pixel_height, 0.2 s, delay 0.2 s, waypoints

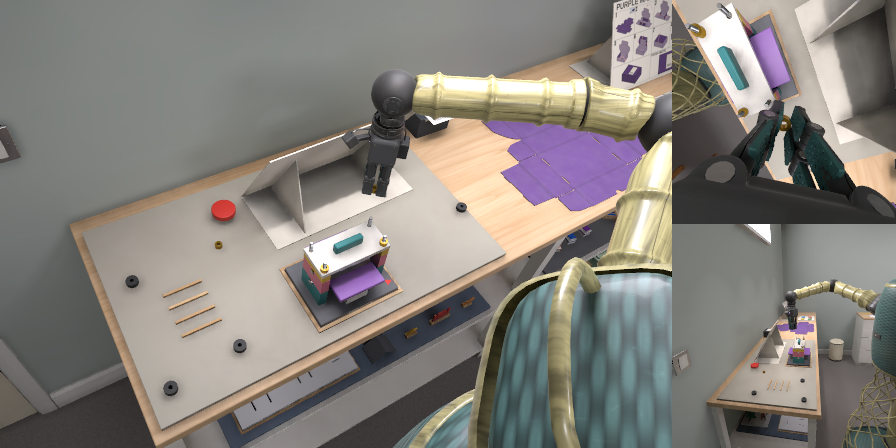R 167 852 799, -1 100 -7, 14 7 99, 13. Base. Camera 1097, 8 78 62, 100 -10 0

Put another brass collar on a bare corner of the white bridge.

R370199219500494501487 B500500500
